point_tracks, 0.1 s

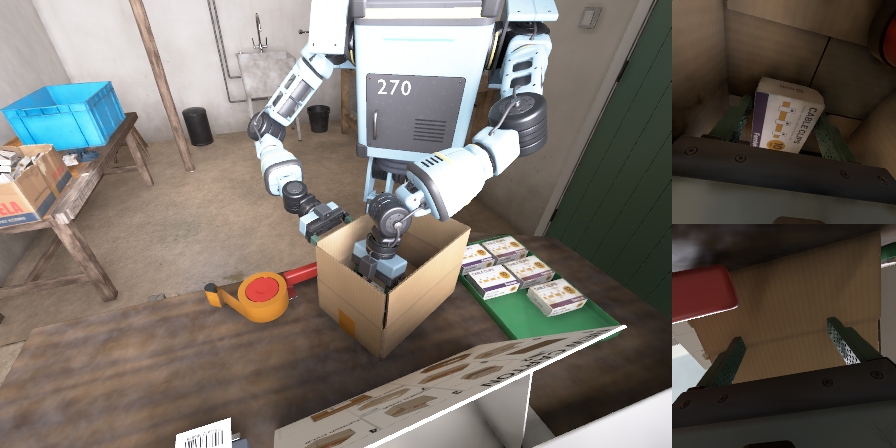R 27 47 769, 67 58 -46, 73 -42 54, 100. L 78 164 717, -13 87 47, 68 42 -60, 75. Base. Camera 586, -2 -80 -59
0: (314.8, 214.4, 0.824)
1: (327.8, 253.8, 0.737)
2: (362.9, 231.5, 0.801)
10: (379.5, 250.8, 0.661)
11: (385.0, 306.7, 0.688)
12: (354.3, 283.4, 0.745)
base: (0.000, 0.000, 0.000)

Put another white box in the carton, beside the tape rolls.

10: (380.6, 237.1, 0.638)
11: (386.3, 295.4, 0.665)
12: (354.5, 272.3, 0.722)
